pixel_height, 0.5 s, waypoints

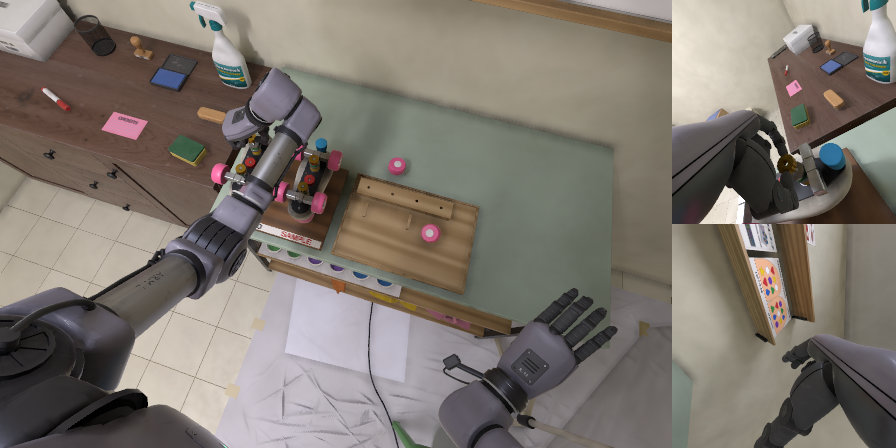R 369 570 44, 82 44 37, 18 -80 57, 96, tips 15 -12 123, 26 105 124, 5 106 125, -16 106 122, -40 102 103. L -213 692 490, 0 100 0, 99 0 -16, 11, tips 16 -27 108, 22 -62 110, 5 -44 66, -12 -42 59, -28 -39 54. Base. Head 33 69. Camera 869, 0 93 36, 100 0 0

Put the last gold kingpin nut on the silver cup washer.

Rt500500500i500500500m500500500r500500500 L250142169501499500489t501496499i499504498m500500500r500500500l500500500 E499500
